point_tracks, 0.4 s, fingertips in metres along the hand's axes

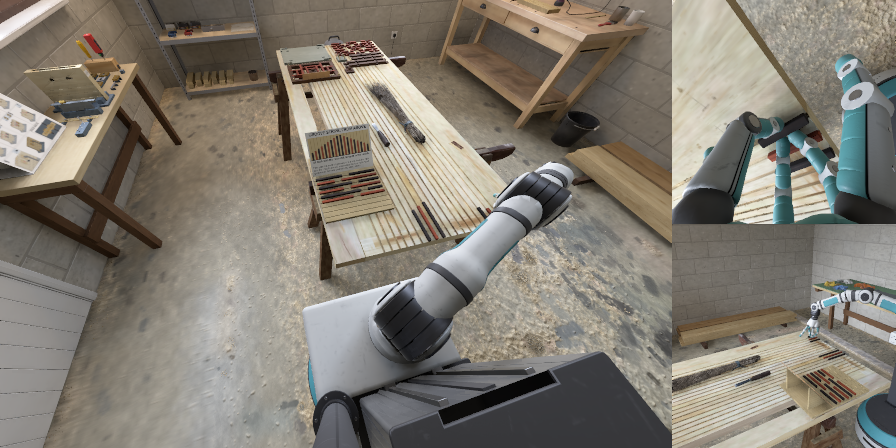R 709 -41 956, 1 48 88, -97 22 -11, 11, tips 0 -14 146, 90 -29 145, 8 11 146, -9 10 145, -95 -31 143. Base. Head -15 56. Camera 1539, 0 -56 -83
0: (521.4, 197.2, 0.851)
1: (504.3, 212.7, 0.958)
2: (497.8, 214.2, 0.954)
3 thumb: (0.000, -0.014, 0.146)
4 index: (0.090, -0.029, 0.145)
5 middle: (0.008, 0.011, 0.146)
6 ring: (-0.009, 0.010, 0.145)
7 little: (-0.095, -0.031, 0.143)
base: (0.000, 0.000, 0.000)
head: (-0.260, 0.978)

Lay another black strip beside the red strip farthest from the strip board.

0: (521.3, 197.5, 0.852)
1: (503.1, 213.2, 0.959)
2: (498.9, 214.2, 0.957)
3 thumb: (0.000, -0.006, 0.142)
5 middle: (0.008, 0.004, 0.143)
6 ring: (-0.008, 0.003, 0.142)
7 little: (-0.099, -0.032, 0.140)
head: (-0.257, 0.978)
